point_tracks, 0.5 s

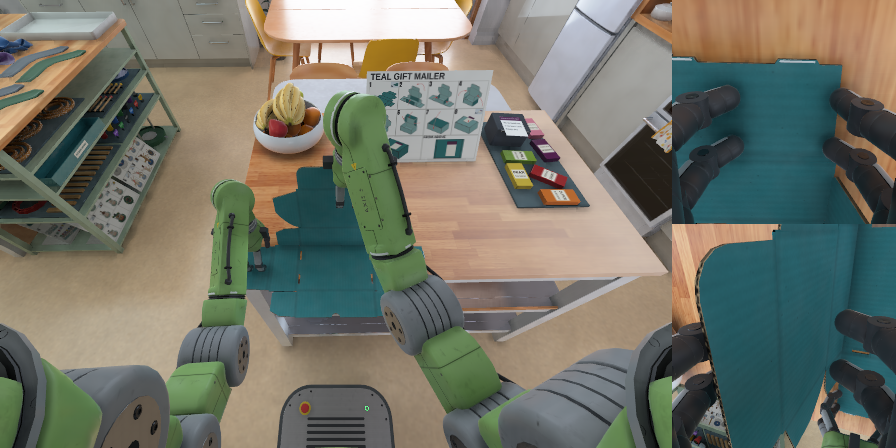R 26 -91 663, -1 24 97, 1 97 -24, 63, tips 18 -39 146, 18 40 146, -18 39 146, -18 -40 146. L -222 90 809, 0 57 82, 0 -82 57, 55, tips 19 36 147, 18 -35 147, -18 -35 147, -18 35 147. Base. Head 0 55. Camera 732, 0 -58 -82
0: (348.9, 161.1, 0.546)
1: (345.7, 168.2, 0.673)
2: (346.4, 201.0, 0.652)
3: (0.018, -0.039, 0.146)
4: (0.018, 0.040, 0.146)
5: (-0.018, 0.039, 0.146)
6: (-0.018, -0.040, 0.146)
10: (247.3, 231.4, 0.711)
11: (260.0, 243.1, 0.831)
12: (255.9, 266.0, 0.788)
13: (0.019, 0.036, 0.147)
14: (0.018, -0.035, 0.147)
15: (-0.018, -0.035, 0.147)
16: (-0.018, 0.035, 0.147)
base: (0.000, 0.000, 0.000)
head: (-0.001, 0.959)

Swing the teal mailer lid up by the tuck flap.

0: (335.0, 230.8, 0.470)
1: (334.5, 223.7, 0.596)
2: (335.1, 262.4, 0.577)
3: (0.018, -0.038, 0.147)
5: (-0.018, 0.040, 0.146)
10: (248.8, 234.7, 0.720)
11: (261.0, 246.0, 0.839)
12: (257.1, 268.6, 0.796)
14: (0.018, -0.034, 0.148)
15: (-0.018, -0.034, 0.148)
16: (-0.018, 0.040, 0.148)
head: (0.002, 0.958)
